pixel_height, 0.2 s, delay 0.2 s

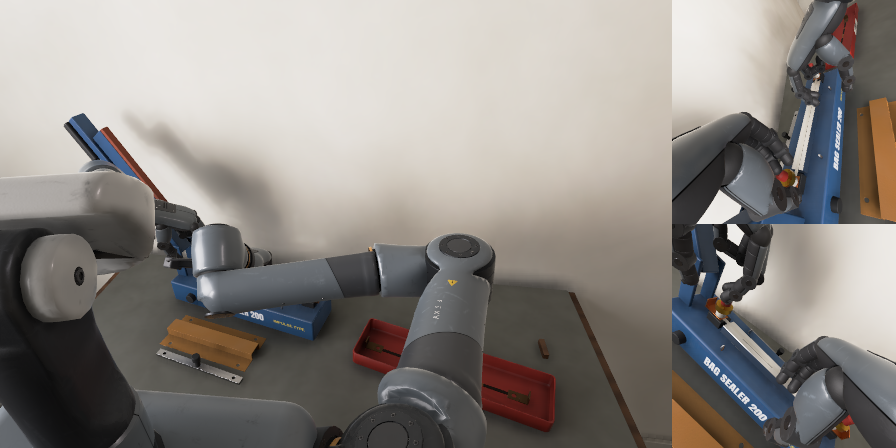R -179 560 618, 1 100 5, 20 -5 98, 42, tips 17 18 124, 26 76 124, 6 76 125, -13 41 66. L -319 526 698, 2 100 6, -95 4 -31, 25, tips 17 -26 124, 25 -68 125, 6 -67 125, -13 -40 66. Camera 673, -1 55 84, 100 2 0

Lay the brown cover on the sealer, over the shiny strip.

R211316072501519500501t500500500i500500500m500500500r500500499 L172265142497534500500t500500500i500500500m500499500r500500500
